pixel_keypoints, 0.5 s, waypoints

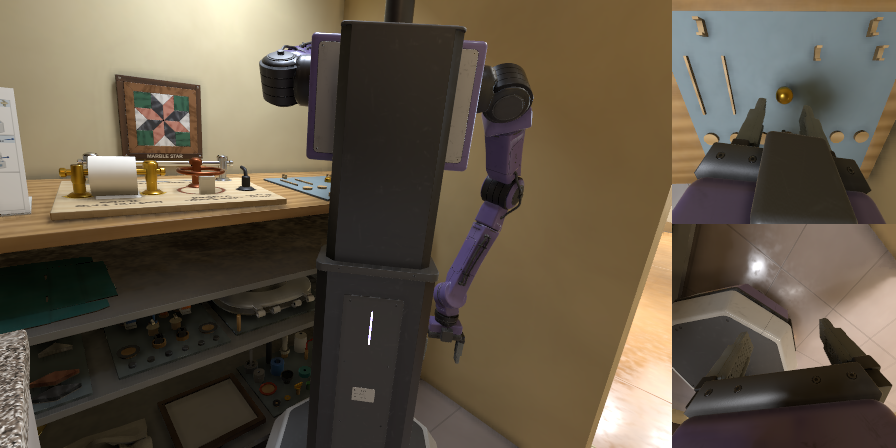R 322 410 1091, -7 96 27, 99 9 -7, 94. L -27 -285 1440, -15 90 40, 88 -7 48, 50. Base. Camera 1082, 7 -96 -27

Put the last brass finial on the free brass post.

R607644500 L496387520499429520484429520 B500500500
